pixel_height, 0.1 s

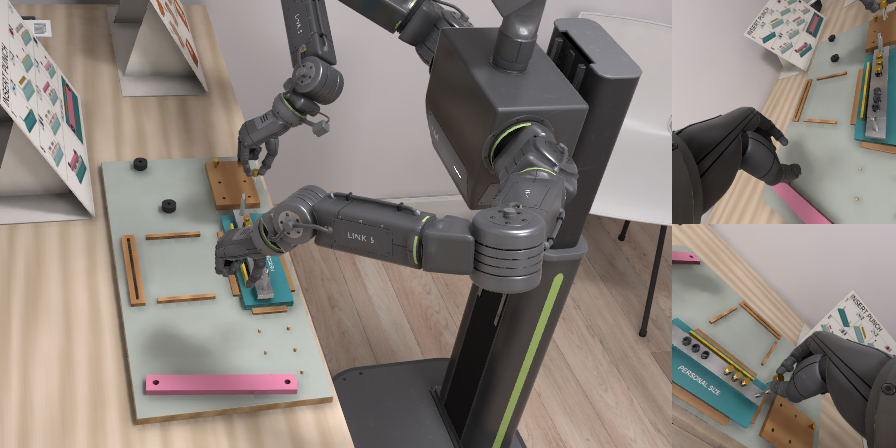R -3 1041 1433, 0 100 0, -97 0 -26, 3, tips 12 28 104, 14 49 106, 5 37 59, -8 34 52, -18 33 48. L -12 1035 1144, -1 100 0, 91 1 -42, 18, tips 12 -18 104, 13 -60 106, 6 -37 62, -9 -34 55, -18 -33 50. Base. Camera 1208, 8 62 78, 99 -14 0

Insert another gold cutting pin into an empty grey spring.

R257199155499500500497t500503499i500496499m500500500r500500500l500500500 L237275173500500500501t500500500i500500500m500500500l501500500 B500500500
